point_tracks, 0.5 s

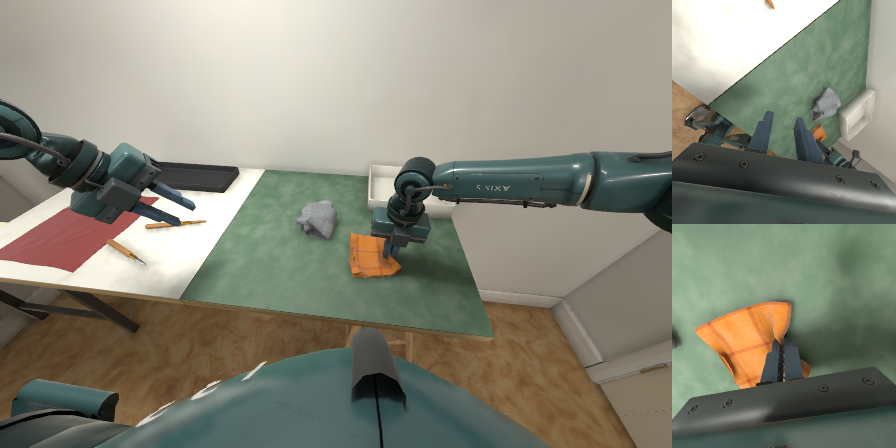R 127 69 535, -5 70 71, 99 14 -6, 4. L -289 -22 415, 40 40 83, 68 -73 2, 30. Base. Camera 1176, 0 -72 -70
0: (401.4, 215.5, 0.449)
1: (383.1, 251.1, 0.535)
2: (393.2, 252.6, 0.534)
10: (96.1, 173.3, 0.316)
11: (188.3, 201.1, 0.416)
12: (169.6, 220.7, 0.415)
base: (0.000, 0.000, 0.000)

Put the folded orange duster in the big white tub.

0: (397.4, 217.4, 0.454)
1: (380.8, 252.8, 0.539)
2: (389.2, 254.0, 0.538)
10: (96.7, 173.2, 0.317)
11: (188.6, 201.0, 0.417)
12: (169.8, 220.6, 0.415)
